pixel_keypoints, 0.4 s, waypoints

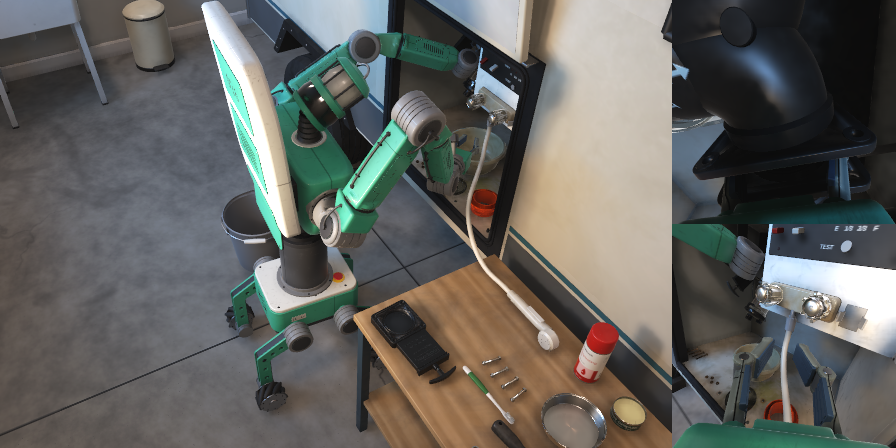R 406 -252 1913, 48 -61 63, 88 33 -36, 26. L 611 -593 2119, 88 -33 33, -1 -72 -69, 59. Base. Camera 2037, -1 -72 -69

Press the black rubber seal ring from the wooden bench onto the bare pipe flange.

R617407500624372500639378500 L655247502684218502681250502 B499500500
